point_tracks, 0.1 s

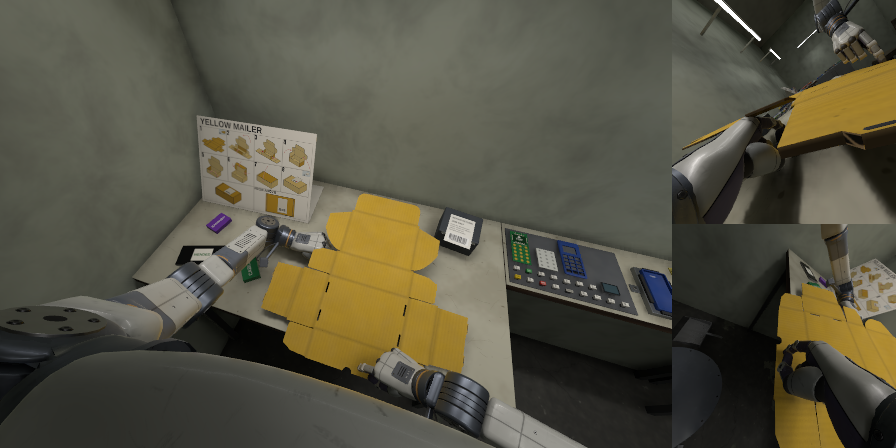R 116 375 618, -1 61 79, -79 -49 37, 0, tips 33 78 94, 27 108 121, 5 40 64, -10 38 59, -22 38 54. L -19 122 826, 60 59 54, -77 24 59, 0, tips 32 -78 94, 29 -110 122, 5 -40 64, -10 -38 58, -22 -38 54. Head 18 52. Camera 1586, 0 -61 -79
0: (393.1, 372.7, 0.523)
1: (387.4, 383.8, 0.614)
2: (380.1, 377.8, 0.621)
3: (0.033, 0.078, 0.094)
4: (0.027, 0.108, 0.121)
5: (0.005, 0.040, 0.064)
6: (-0.010, 0.038, 0.059)
7: (-0.022, 0.038, 0.054)
10: (304.0, 240.4, 0.761)
11: (326.7, 261.8, 0.832)
12: (331.4, 260.9, 0.820)
13: (0.032, -0.078, 0.094)
14: (0.029, -0.110, 0.122)
15: (0.005, -0.040, 0.064)
16: (-0.010, -0.038, 0.058)
17: (-0.022, -0.038, 0.054)
head: (0.315, 0.909)

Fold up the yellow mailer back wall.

0: (394.4, 371.7, 0.513)
1: (388.5, 383.2, 0.604)
2: (381.1, 377.0, 0.612)
3: (0.033, 0.077, 0.094)
4: (0.027, 0.108, 0.122)
7: (-0.022, 0.038, 0.055)
10: (303.9, 240.4, 0.761)
11: (326.6, 261.7, 0.832)
12: (331.4, 260.8, 0.820)
13: (0.032, -0.078, 0.095)
